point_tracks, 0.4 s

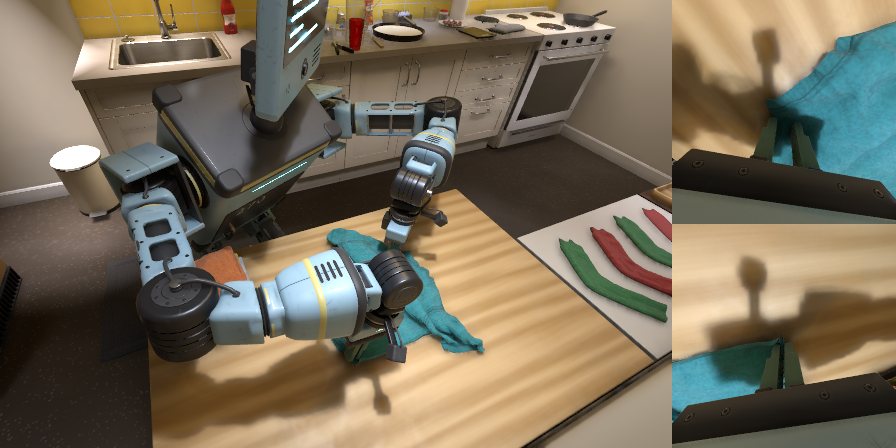R 33 248 644, -28 78 56, -84 8 -54, 4. L 152 72 863, -5 73 68, -42 60 -68, 21. Base. Camera 648, 4 -73 -68
0: (373.7, 312.6, 0.577)
1: (357.1, 349.7, 0.651)
2: (346.9, 353.3, 0.637)
10: (402.3, 216.4, 0.781)
11: (391.4, 256.3, 0.849)
12: (396.1, 245.8, 0.877)
base: (0.000, 0.000, 0.000)

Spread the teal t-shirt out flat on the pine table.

0: (373.9, 312.8, 0.576)
1: (357.7, 349.7, 0.651)
2: (346.6, 353.7, 0.637)
10: (401.8, 218.2, 0.779)
11: (391.4, 256.8, 0.850)
12: (395.3, 248.1, 0.873)
